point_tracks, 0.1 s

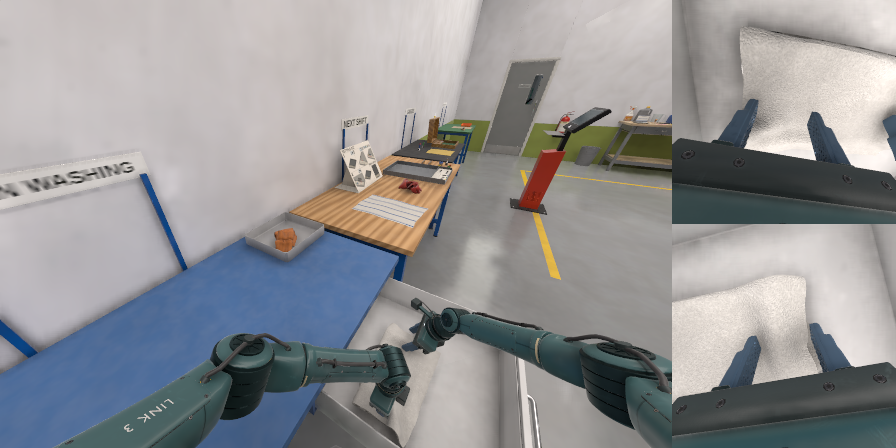R 243 376 734, -35 59 73, 56 -49 67, 60. L 135 456 591, 9 78 62, 56 -55 61, 60. Base. Head 0 30. Camera 1375, 0 -87 -50
0: (433.4, 328.4, 0.647)
1: (404.7, 348.0, 0.708)
2: (413.0, 327.8, 0.761)
10: (388.4, 380.3, 0.517)
11: (392.2, 381.0, 0.615)
12: (379.3, 412.4, 0.566)
base: (0.000, 0.000, 0.000)
head: (0.000, 0.525)

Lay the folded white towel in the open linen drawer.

0: (436.6, 320.9, 0.629)
1: (406.8, 341.7, 0.689)
2: (415.3, 321.4, 0.743)
10: (390.0, 372.2, 0.499)
11: (393.5, 374.3, 0.598)
12: (380.3, 406.1, 0.549)
head: (-0.001, 0.528)
